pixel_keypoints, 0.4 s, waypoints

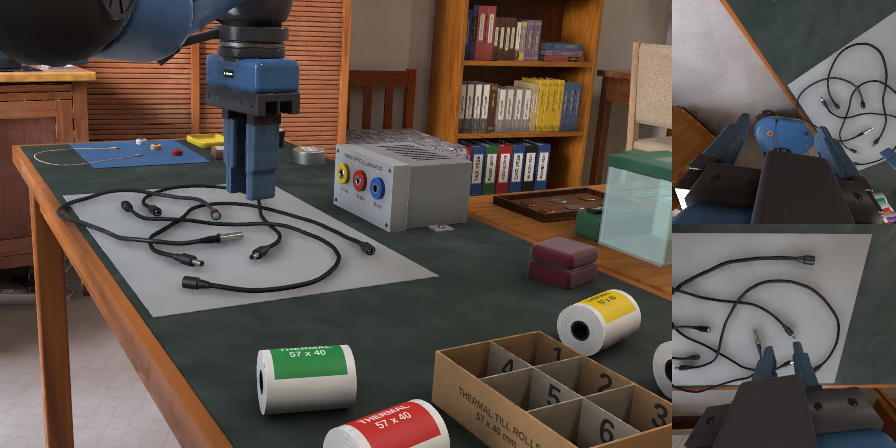R -85 -40 781, -4 96 26, 62 23 -75, 26. L -350 -204 929, -4 96 27, 95 12 -27, 94. Camera 251, 4 -96 -27

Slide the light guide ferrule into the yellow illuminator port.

R369282542360450542378465540 L198110500
